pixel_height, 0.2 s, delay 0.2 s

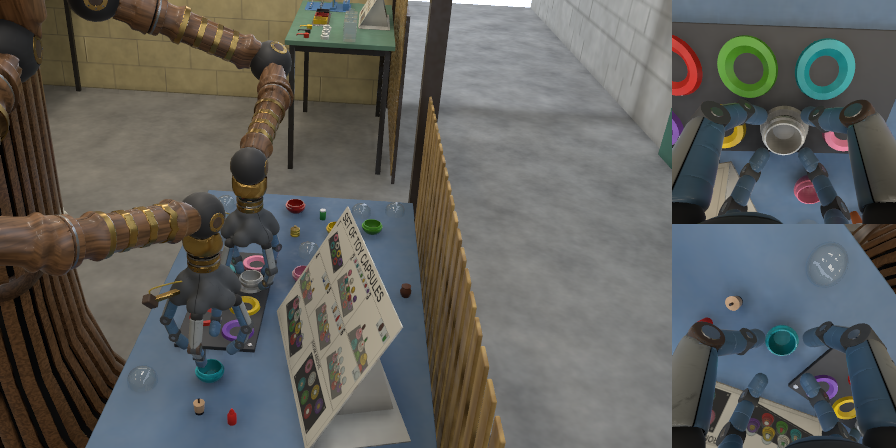R -208 867 1064, 0 100 0, 11 0 99, 71, tips 0 -46 179, 45 0 179, 0 45 179, -45 0 179. L -159 912 1377, 0 100 0, -69 0 72, 65, tips 0 42 179, 42 0 179, 0 -42 179, -42 0 179. Base. Camera 950, 2 49 87, 100 -5 0

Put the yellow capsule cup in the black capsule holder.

R207342083t500500500i500500500m500500500r500500500 L250270050500500500501t500500500i501500500m500499500r499500500 B500500500
